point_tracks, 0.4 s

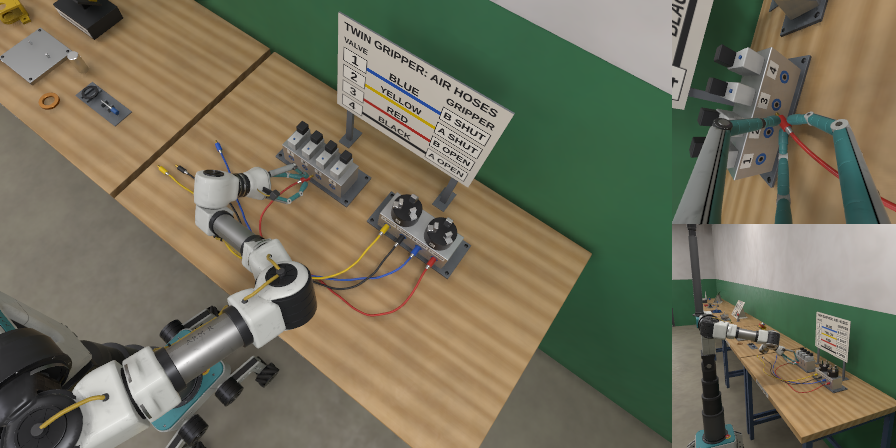R -92 -125 1209, 67 -14 73, -53 59 61, 12, tips 0 -12 198, 11 5 199, -11 5 199. Camera 1998, 1 -38 -92
0: (268.8, 181.5, 1.121)
1: (305.0, 174.7, 1.199)
2: (299.5, 182.1, 1.218)
3: (0.000, -0.012, 0.198)
4: (0.011, 0.005, 0.199)
5: (-0.011, 0.005, 0.199)

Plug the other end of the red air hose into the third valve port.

0: (268.3, 182.2, 1.117)
1: (303.4, 176.1, 1.198)
2: (300.0, 180.8, 1.210)
3: (0.000, -0.008, 0.197)
4: (-0.001, 0.001, 0.194)
5: (0.000, 0.002, 0.195)
